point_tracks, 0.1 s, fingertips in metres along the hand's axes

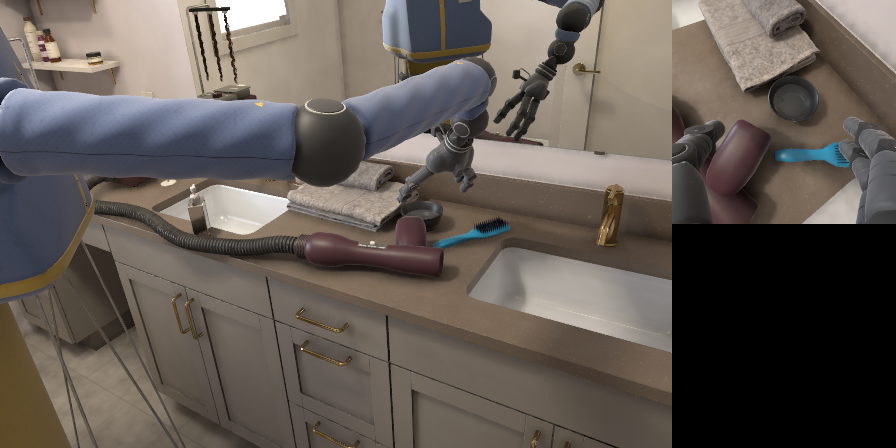R 242 -87 1331, -12 48 87, 93 -24 26, 142, tips 0 -83 176, 15 81 178, -15 81 178. Camera 709, -9 -89 -45
0: (447.5, 159.3, 1.227)
1: (403.5, 195.2, 1.310)
2: (461.5, 180.6, 1.352)
3 thumb: (0.000, -0.083, 0.176)
4 index: (0.015, 0.081, 0.178)
5 middle: (-0.015, 0.081, 0.178)

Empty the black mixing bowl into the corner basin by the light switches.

0: (446.5, 162.3, 1.249)
1: (403.1, 197.5, 1.331)
2: (460.0, 183.4, 1.374)
